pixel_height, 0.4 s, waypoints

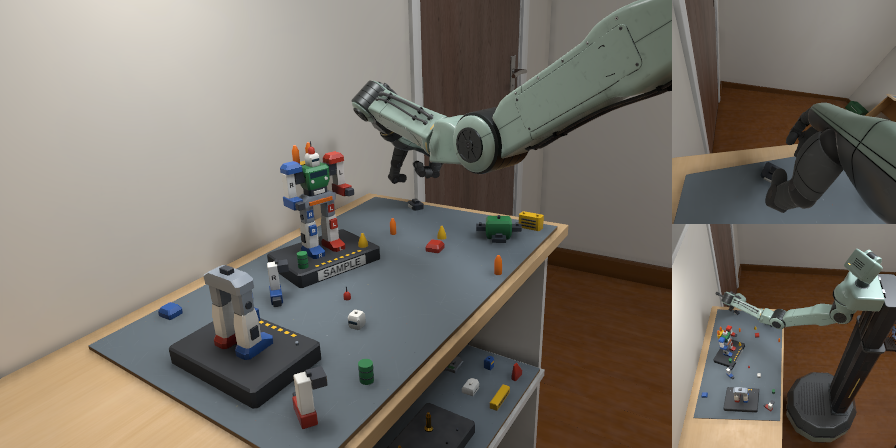R 163 398 1282, -6 97 24, 96 -1 27, 29, tips 22 23 128, 22 90 131, 8 52 89, -13 49 80. Base. Camera 476, -3 36 93, 100 8 0

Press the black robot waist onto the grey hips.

R415194041500500500501t500500500m500500500r500500500 B500500500
